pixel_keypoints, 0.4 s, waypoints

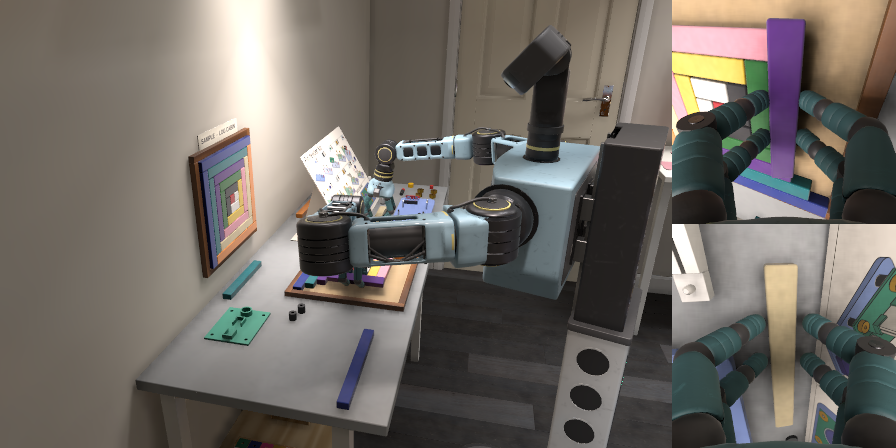R 130 -22 1744, -13 90 41, -96 -22 19, 28, tips 19 -22 131, 19 22 131, -19 22 131, -19 -22 131. L 48 130 1336, 10 73 67, -24 68 -70, 20, tips 18 18 131, 19 -18 131, -19 -18 131, -19 17 131. Base. Camera 675, -1 -92 -38

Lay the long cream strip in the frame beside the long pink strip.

R545441502t500500500i500500500m500500500r500501500 L513532506515588510518576502t500496498i500505499m500505498r500493497 B500500500
